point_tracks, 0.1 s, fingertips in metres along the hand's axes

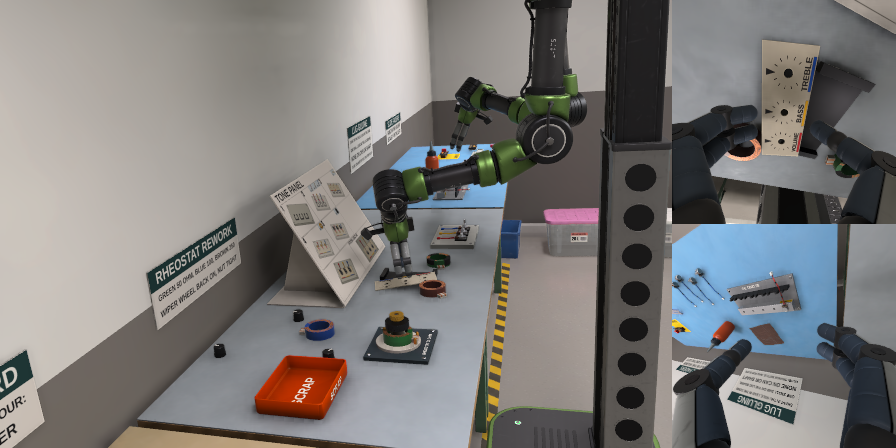R 429 -292 2120, -10 72 69, -45 58 -68, 73, tips 0 -46 145, 12 44 147, -12 44 146. L 165 116 1495, 19 94 29, 4 -30 95, 53, tips 0 36 133, 12 -34 134, -12 -34 134. Base. Camera 572, -9 -96 -28
0: (468.0, 109.4, 2.037)
1: (463.3, 132.2, 2.151)
2: (454.9, 145.4, 2.088)
3 thumb: (0.000, -0.046, 0.145)
4 index: (0.012, 0.044, 0.147)
5 middle: (-0.012, 0.044, 0.146)
10: (394.7, 224.2, 1.461)
11: (401.5, 265.0, 1.530)
12: (403.6, 276.1, 1.460)
13 thumb: (0.000, 0.036, 0.133)
14 index: (0.012, -0.034, 0.134)
15 middle: (-0.012, -0.034, 0.134)
base: (0.000, 0.000, 0.000)

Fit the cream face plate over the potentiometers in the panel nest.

0: (467.9, 109.3, 2.037)
1: (463.3, 132.1, 2.151)
2: (454.8, 145.4, 2.088)
3 thumb: (0.000, -0.045, 0.145)
4 index: (0.012, 0.045, 0.147)
5 middle: (-0.012, 0.045, 0.146)
10: (396.4, 231.4, 1.464)
11: (403.1, 271.5, 1.534)
12: (405.5, 283.1, 1.465)
15 middle: (-0.012, -0.035, 0.134)
